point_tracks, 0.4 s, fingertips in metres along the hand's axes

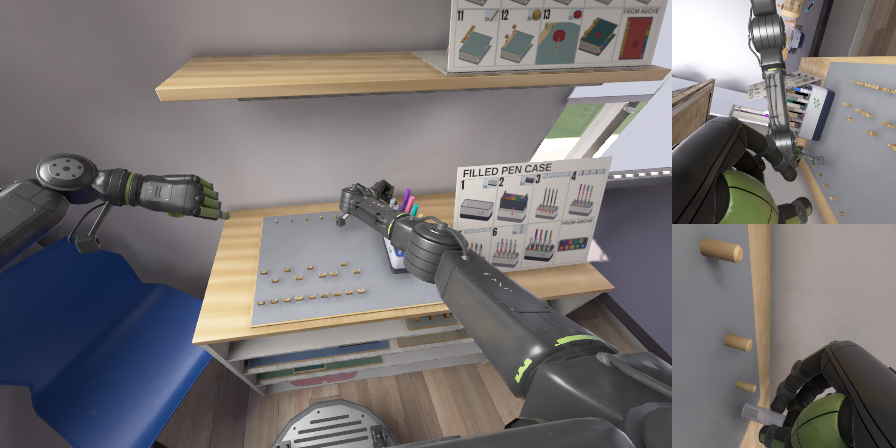R 197 -67 819, 86 32 41, -6 -72 69, 2, tips 18 30 126, 21 53 119, 5 42 114, -9 34 64, -20 35 59. L -257 -23 525, 36 17 92, -93 -1 37, 5, tips 22 -31 124, 21 -64 125, 5 -37 69, -9 -34 64, -20 -36 59. Base. Camera 585, 0 -70 -72
0: (364.2, 190.2, 0.771)
1: (393.2, 205.6, 0.811)
2: (391.7, 201.4, 0.827)
3 thumb: (0.018, 0.030, 0.126)
4 index: (0.021, 0.053, 0.119)
5 middle: (0.005, 0.042, 0.114)
6 ring: (-0.009, 0.034, 0.064)
7 little: (-0.020, 0.035, 0.059)
10: (161.7, 197.9, 0.415)
11: (213.6, 212.5, 0.529)
12: (222.0, 212.3, 0.520)
13 thumb: (0.022, -0.031, 0.124)
14 index: (0.021, -0.064, 0.125)
15 middle: (0.005, -0.037, 0.069)
16 ring: (-0.009, -0.034, 0.064)
17 little: (-0.020, -0.036, 0.059)
base: (0.000, 0.000, 0.000)

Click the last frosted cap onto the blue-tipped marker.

0: (363.6, 190.6, 0.771)
1: (392.5, 205.8, 0.813)
2: (391.1, 201.9, 0.827)
3 thumb: (0.020, 0.048, 0.121)
4 index: (0.021, 0.047, 0.115)
5 middle: (0.005, 0.043, 0.113)
6 ring: (-0.009, 0.035, 0.064)
7 little: (-0.019, 0.034, 0.060)
10: (161.7, 197.9, 0.415)
11: (213.7, 212.4, 0.530)
12: (222.0, 212.3, 0.521)
14 index: (0.022, -0.064, 0.126)
16 ring: (-0.009, -0.033, 0.065)
17 little: (-0.019, -0.035, 0.059)
